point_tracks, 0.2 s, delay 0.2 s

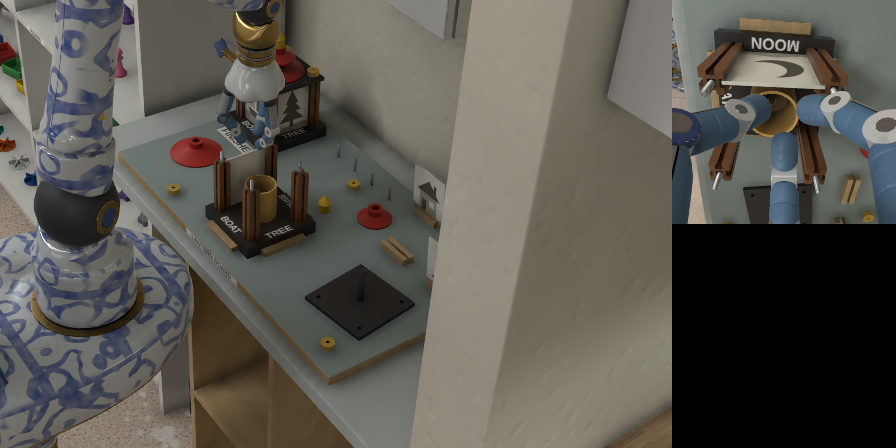R -132 -142 1789, -7 74 67, 98 -6 17, 20, tips 0 -18 147, 15 9 146, -15 9 147. Base. Camera 1173, 5 -78 -62
0: (254.3, 71.8, 1.708)
1: (240.0, 134.4, 1.786)
2: (264.7, 133.3, 1.793)
3: (0.000, -0.018, 0.147)
4: (0.015, 0.009, 0.146)
5: (-0.015, 0.009, 0.147)
base: (0.000, 0.000, 0.000)

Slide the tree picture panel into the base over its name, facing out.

0: (310.0, 81.1, 1.658)
1: (293.6, 142.5, 1.741)
2: (318.1, 148.6, 1.733)
5: (-0.016, 0.009, 0.146)
